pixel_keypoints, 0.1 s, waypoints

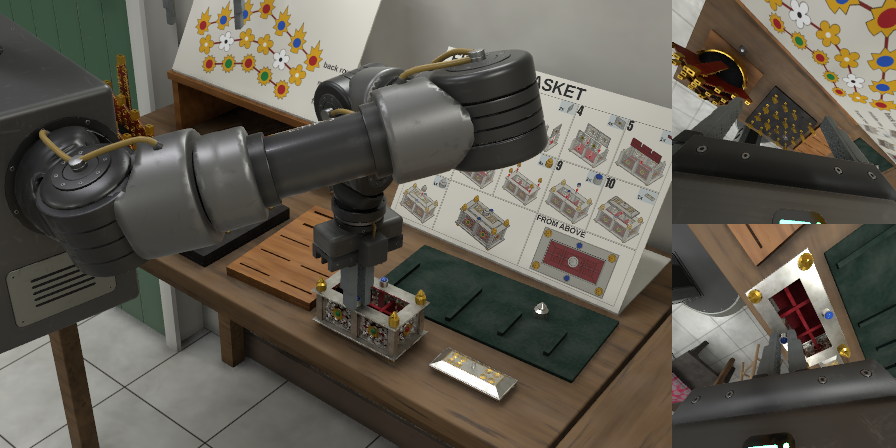R 28 99 1198, -1 85 53, 84 -28 46, 11. L -224 -351 1525, 0 85 52, 98 10 -17, 110. Base. Camera 788, 1 -85 -52

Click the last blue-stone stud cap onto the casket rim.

R521500502513616504526609500 L364113500405197500333189500 B500500500
